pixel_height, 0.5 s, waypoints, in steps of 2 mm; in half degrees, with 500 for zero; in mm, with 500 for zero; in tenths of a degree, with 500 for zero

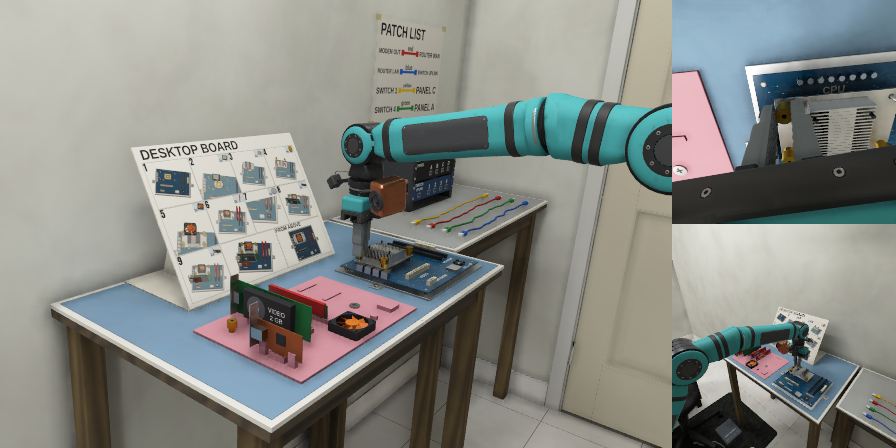R 73 375 1119, 0 100 0, 48 0 87, 15. Base. Camera 1225, 2 28 96, 100 -6 0

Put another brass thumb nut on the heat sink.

R359248426500408501515 B500500500
